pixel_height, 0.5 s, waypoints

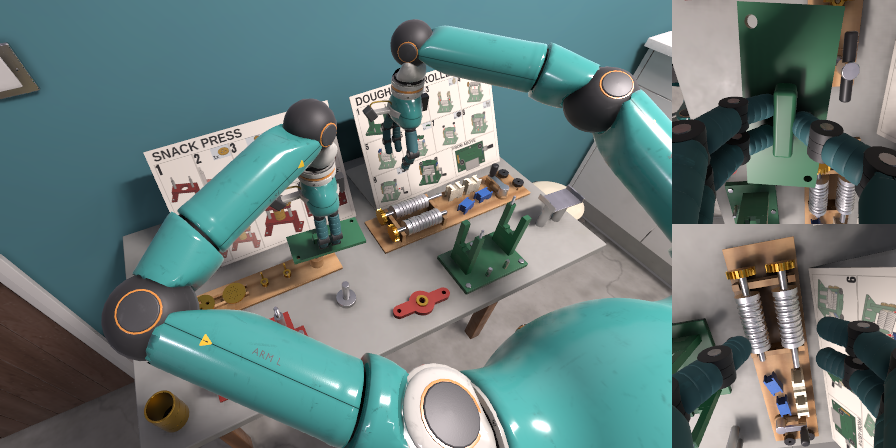R 114 505 631, 0 100 1, -31 -1 95, 43, tips 0 -31 146, 12 29 147, -12 29 147. L -45 520 431, 2 100 2, -31 -2 95, 8, tips 0 13 145, 12 -12 147, -12 -12 147. Base. Camera 726, -4 75 66, 100 5 0

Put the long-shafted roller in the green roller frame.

R399154221500500500501t500499500i500500500m500500500 L324232206500500500492t500476487i500520490m500520490 B509431539
